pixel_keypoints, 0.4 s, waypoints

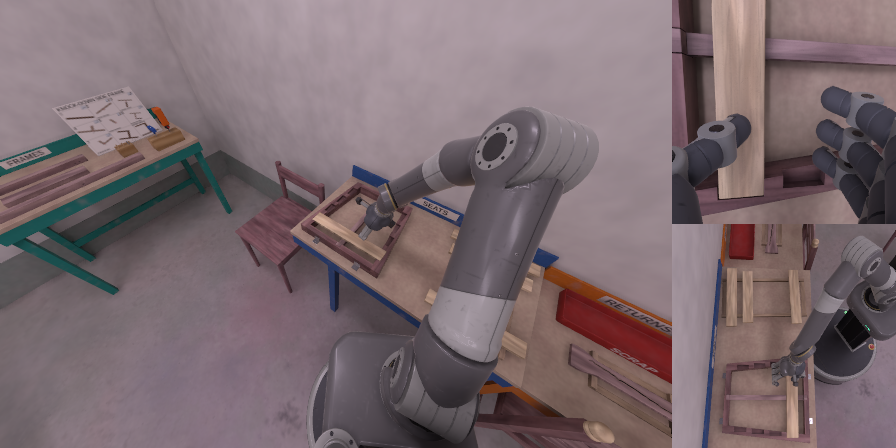R 142 18 939, -12 37 92, 62 -70 36, 57, tips 0 -41 175, 30 39 178, 0 39 178, -30 39 178. Base. Camera 854, 0 -63 -77

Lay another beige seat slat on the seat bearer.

R576496502558505528572480494t500499501i500500500m500500500r500500500 B500500500
